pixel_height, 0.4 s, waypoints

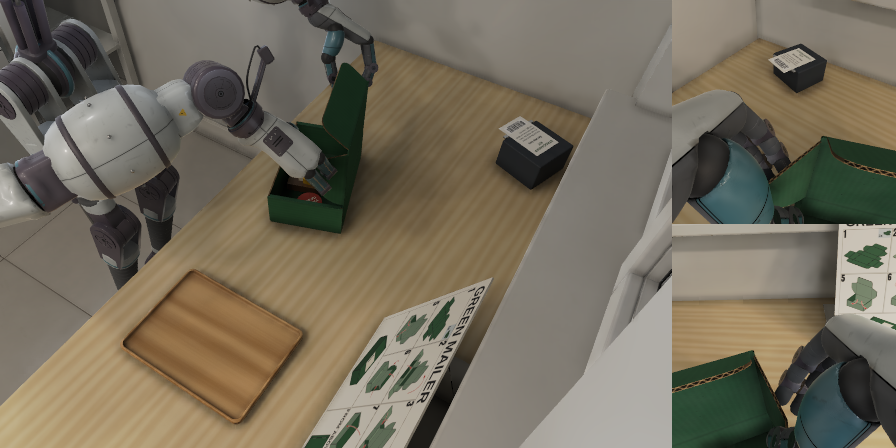R -23 737 730, 27 85 45, 69 15 -71, 22, tips 20 36 152, 30 78 153, 6 79 154. L 46 740 981, 1 85 -52, -95 -16 -27, 29, tips 21 -32 152, 30 -83 152, 6 -80 154. Base. Camera 928, 2 78 63, 100 -2 0

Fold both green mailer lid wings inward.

R312181195500445501526t502488501i500514501m500512500 L357073192499555501517t501508501i499491502m500490501 B500500500
